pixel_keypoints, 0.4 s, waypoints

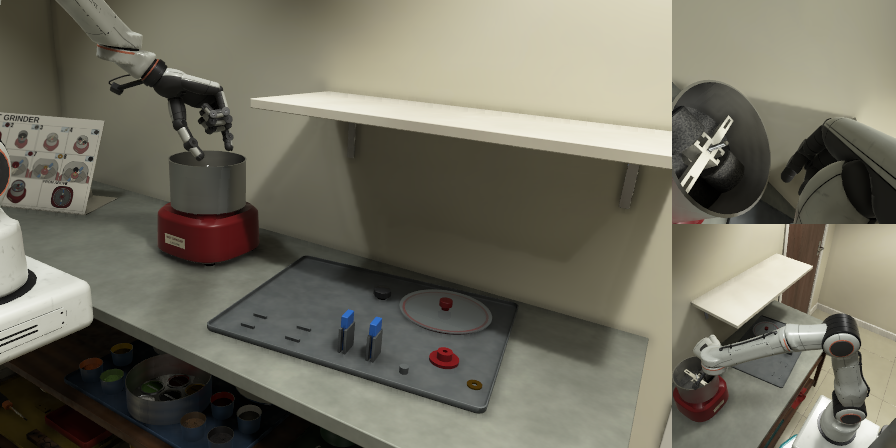R -288 -180 1294, 38 92 9, 65 -33 69, 40, tips 21 24 177, 21 109 178, 9 62 105, -14 58 93, -31 55 85. Base. Camera 1355, 5 -95 -32

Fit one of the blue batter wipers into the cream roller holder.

R366343405367428407391422395t500500500i500500500m500500500r500499501l500500501 B500500500
